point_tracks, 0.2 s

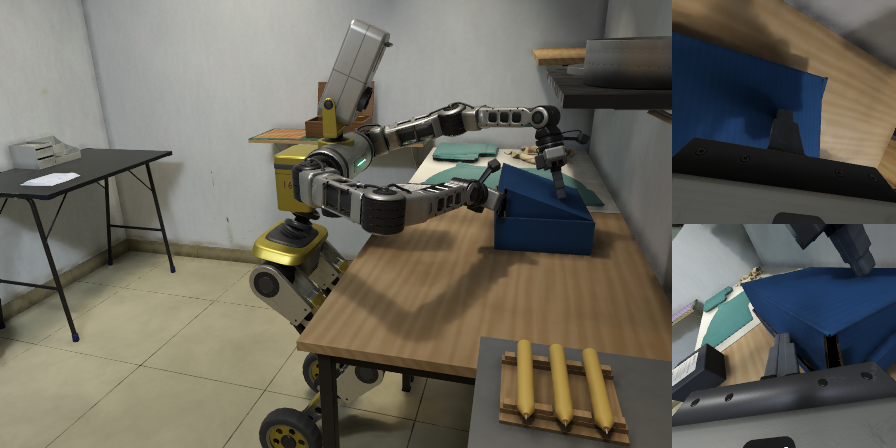R 430 -74 1395, 63 1 78, 71 40 -58, 0. L 592 -78 1359, 20 98 -3, -29 3 -96, 0. Base. Camera 1307, -4 -94 -34
0: (475.8, 193.0, 1.301)
1: (491.1, 194.3, 1.400)
2: (497.7, 197.0, 1.389)
10: (550.7, 149.0, 1.363)
11: (560.8, 193.4, 1.350)
12: (559.8, 193.6, 1.369)
base: (0.000, 0.000, 0.000)

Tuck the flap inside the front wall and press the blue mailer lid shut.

0: (476.3, 195.4, 1.303)
1: (491.7, 196.6, 1.402)
2: (498.3, 199.4, 1.390)
10: (550.2, 150.1, 1.363)
11: (560.0, 194.6, 1.350)
12: (559.0, 194.8, 1.369)
